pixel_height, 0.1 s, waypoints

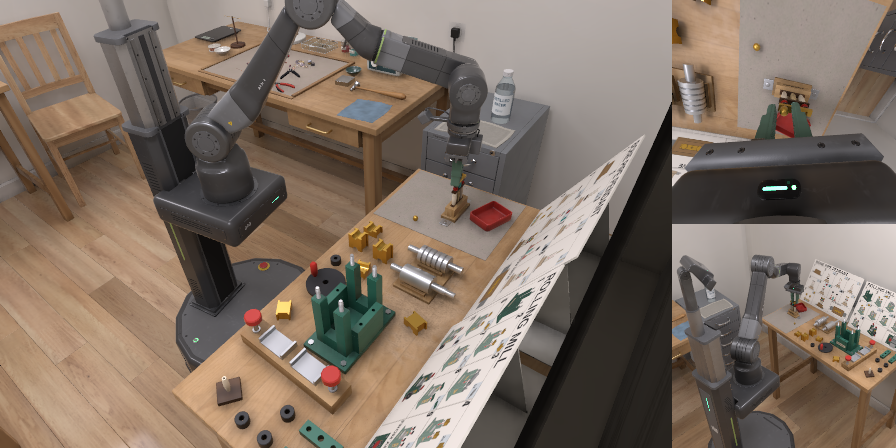R 244 636 908, 0 100 0, 36 0 93, 21. Base. Camera 753, -5 64 77, 100 7 0

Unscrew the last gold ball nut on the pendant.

R455176118500500500501 B501500500
